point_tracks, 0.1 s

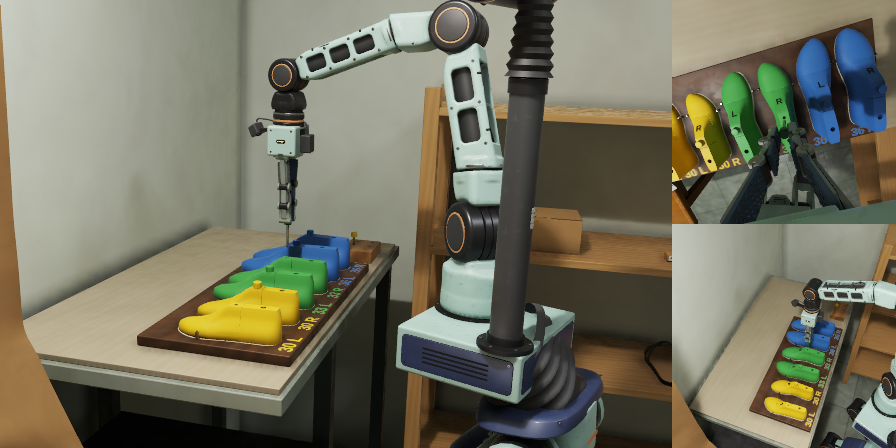R -101 -24 1525, -3 97 22, 26 -21 94, 14. Base. Camera 507, 3 -98 -22
0: (287.2, 153.9, 1.498)
1: (283.6, 212.9, 1.509)
2: (288.9, 209.7, 1.541)
base: (0.000, 0.000, 0.000)

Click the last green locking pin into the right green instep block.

0: (288.1, 156.9, 1.499)
1: (285.1, 215.1, 1.517)
2: (288.3, 213.2, 1.535)
